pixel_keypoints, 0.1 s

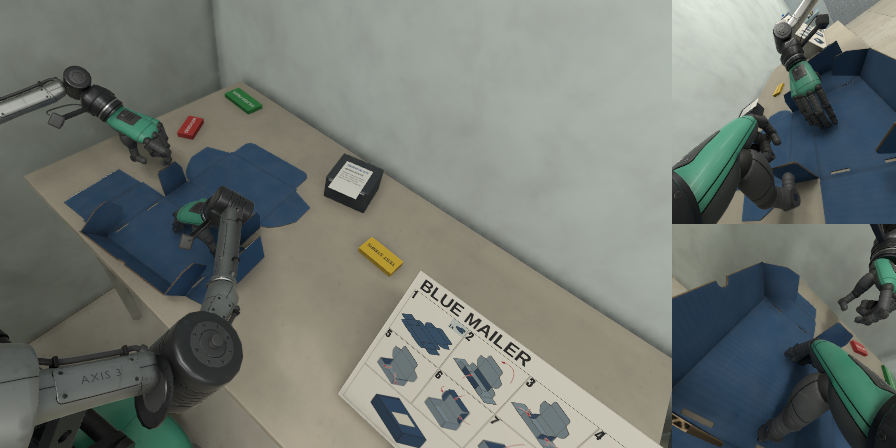R -318 39 911, -15 61 78, -83 -51 23, 96, tips 16 -14 122, 21 106 124, 5 106 126, -13 107 122, -28 105 102. L -421 -137 932, 15 69 71, -94 -12 31, 27, tips 16 -18 106, 16 -76 107, 6 -44 74, -10 -40 66, -22 -39 60. Base. Camera 775, 13 -63 -76

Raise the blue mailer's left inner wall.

R355485519380552516344517515t496506501i500500499m500498502r500500500l500499500 L284342509297406510315412510t500501500i500500500m500500500r500500500l500500500 B500500500
